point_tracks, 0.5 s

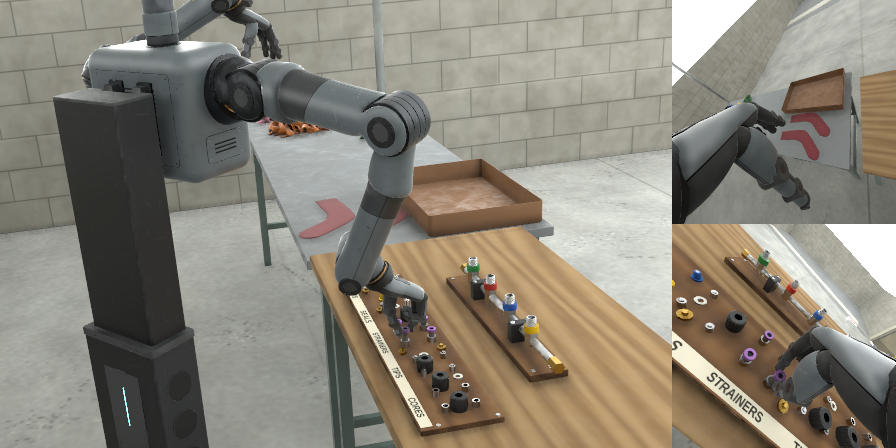R 145 216 1746, 7 94 33, 94 -17 29, 5, tips 16 31 123, 25 60 125, 6 44 70, -13 40 62. L -195 -430 2168, 7 94 34, -61 31 -73, 96, tips 17 13 122, 29 -106 123, 6 -107 125, -18 -107 121. Base. Camera 841, -7 -94 -34
0: (402.3, 273.5, 1.707)
1: (399.6, 328.1, 1.742)
2: (410.4, 325.6, 1.749)
3: (0.016, 0.031, 0.123)
4: (0.025, 0.060, 0.125)
5: (0.006, 0.044, 0.070)
6: (-0.013, 0.040, 0.062)
10: (254.6, 8.6, 2.128)
11: (243.8, 60.0, 2.125)
12: (274.2, 52.8, 2.210)
13: (0.017, 0.013, 0.122)
14: (0.029, -0.106, 0.123)
15: (0.006, -0.107, 0.125)
16: (-0.018, -0.107, 0.121)
base: (0.000, 0.000, 0.000)

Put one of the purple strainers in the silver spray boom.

0: (447.2, 250.7, 1.664)
1: (444.6, 306.8, 1.701)
2: (453.9, 305.1, 1.705)
3: (0.019, 0.039, 0.122)
4: (0.024, 0.052, 0.122)
5: (0.006, 0.044, 0.065)
6: (-0.013, 0.041, 0.058)
10: (254.5, 8.6, 2.128)
11: (243.7, 60.0, 2.125)
12: (274.1, 52.8, 2.210)
